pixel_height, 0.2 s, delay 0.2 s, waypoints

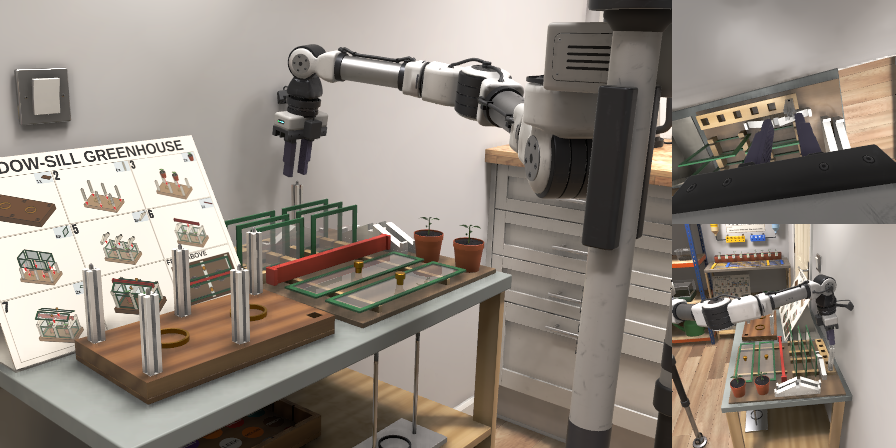R -82 278 1556, -12 99 12, 68 0 73, 30. Base. Camera 446, 0 25 97, 100 -1 0

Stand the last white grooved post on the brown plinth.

R296168166501500500500 B500500500
